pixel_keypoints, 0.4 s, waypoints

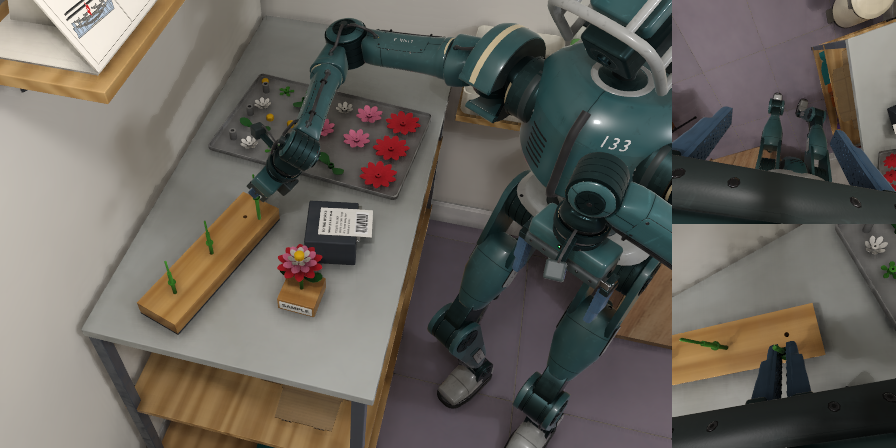R -165 -71 1432, -47 31 83, 53 -65 54, 7. L 310 89 969, 0 65 76, -69 -55 47, 110. Base. Camera 1197, 0 -65 -76

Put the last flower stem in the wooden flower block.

R430408512405445512410436509 L739511500 B500500500
